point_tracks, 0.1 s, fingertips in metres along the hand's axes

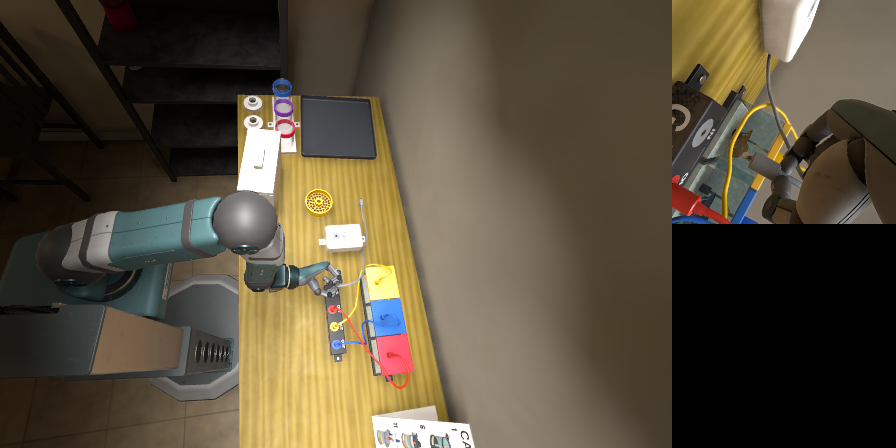R 10 191 921, 74 65 17, 56 -74 38, 0, tips 18 37 106, 19 53 107, 7 45 63. Base. Camera 1818, 14 -39 -91
0: (307.1, 262.9, 0.901)
1: (336.6, 292.0, 0.917)
2: (340.5, 286.4, 0.925)
3 thumb: (0.018, 0.037, 0.106)
4 index: (0.019, 0.053, 0.107)
5 middle: (0.007, 0.045, 0.063)
base: (0.000, 0.000, 0.000)

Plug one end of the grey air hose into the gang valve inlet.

0: (306.3, 264.6, 0.917)
1: (335.9, 293.0, 0.929)
2: (339.7, 287.4, 0.936)
3 thumb: (0.020, 0.054, 0.096)
4 index: (0.023, 0.037, 0.097)
5 middle: (0.007, 0.044, 0.063)
